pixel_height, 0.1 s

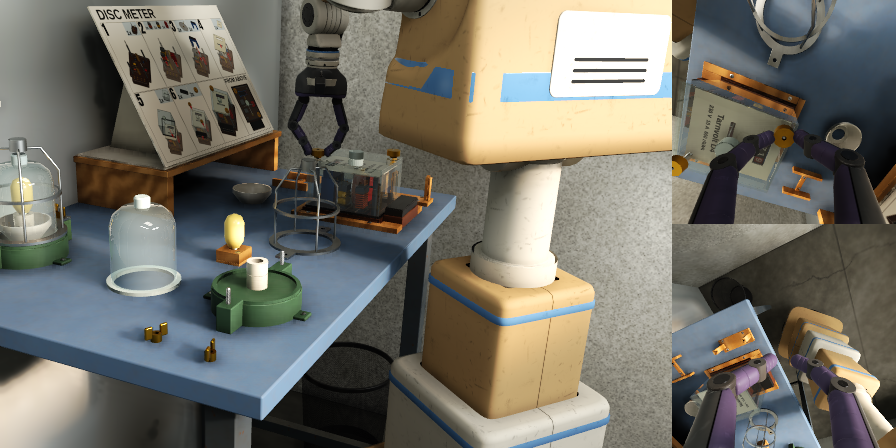R 307 183 1374, 0 100 0, 68 0 -73, 15, tips 0 -16 146, 0 15 147. L -17 287 1321, 0 100 0, -100 0 -3, 19, tips 0 18 145, 0 -17 146. Base. Camera 413, 2 31 95, 100 -5 0

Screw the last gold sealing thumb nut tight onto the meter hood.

R494096230500500500499t500499500i500500500 L317147127500562500485t500490496i500515494 B500500500
